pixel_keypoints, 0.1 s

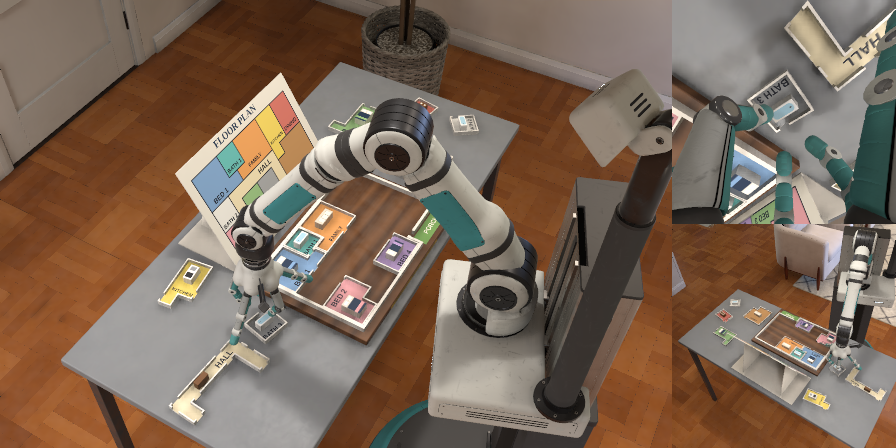R -163 173 1750, 0 66 75, -73 -51 45, 46, tips 0 -31 147, 113 -37 129, 18 25 146, -18 25 147, -111 -36 131. Base. Camera 1505, 0 -67 -75

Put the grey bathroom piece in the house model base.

R421569505435630506417608503t500505500i499500500m497496500r503495500l498499498 B500500500
